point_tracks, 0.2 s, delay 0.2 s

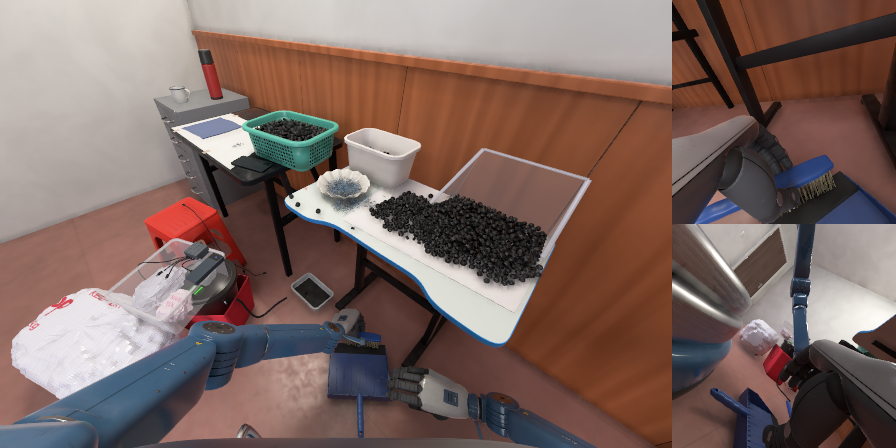R 216 566 831, -57 42 71, -77 -58 -27, 79, tips 21 16 177, 30 117 178, 6 117 178, -18 118 173, -39 121 155. L 106 479 1125, 37 71 61, -18 69 -70, 30, tips 21 -37 177, 30 -88 178, 5 -88 178, -18 -87 173, -40 -86 155. Head 0 40. Camera 1159, 0 -76 -65
0: (432.9, 400.8, 0.746)
1: (412.3, 403.9, 0.845)
2: (390.9, 391.8, 0.818)
3: (0.021, 0.016, 0.177)
4: (0.030, 0.117, 0.178)
5: (0.006, 0.117, 0.178)
6: (-0.018, 0.118, 0.173)
7: (-0.039, 0.121, 0.155)
10: (350.1, 319.3, 1.053)
11: (358.5, 338.1, 1.108)
12: (359.8, 326.9, 1.143)
13: (0.021, -0.037, 0.177)
14: (0.030, -0.088, 0.178)
15: (0.005, -0.088, 0.178)
16: (-0.018, -0.087, 0.173)
17: (-0.040, -0.086, 0.155)
head: (0.000, 0.699)

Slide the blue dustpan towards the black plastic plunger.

0: (459.8, 396.5, 0.734)
1: (431.5, 392.6, 0.842)
2: (414.4, 378.8, 0.808)
10: (349.0, 328.6, 1.019)
11: (358.2, 346.1, 1.078)
12: (359.4, 337.8, 1.102)
13: (0.020, -0.070, 0.166)
14: (0.029, -0.069, 0.171)
15: (0.006, -0.080, 0.175)
16: (-0.017, -0.083, 0.171)
17: (-0.039, -0.083, 0.155)
